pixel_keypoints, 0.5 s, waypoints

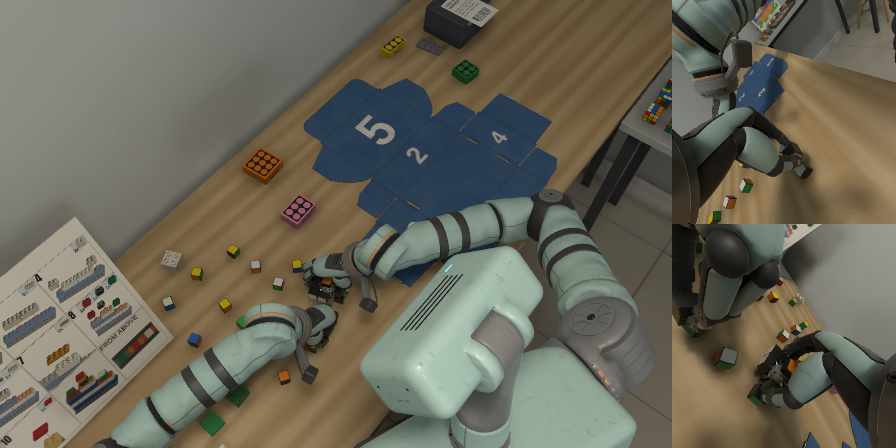R -14 117 1289, 0 51 86, -93 -31 18, 50, tips 12 10 104, 20 72 105, 5 73 105. L -24 199 1211, 1 54 84, -64 65 -41, 7, tips 13 -25 104, 13 -51 105, 6 -38 53. Base. Camera 1185, -1 -54 -84

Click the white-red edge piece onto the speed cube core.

R510556496513604502485587494t504546482i499476496m499475493 L483623500481674501489662499t501487496i502512496m500500500 B500500500
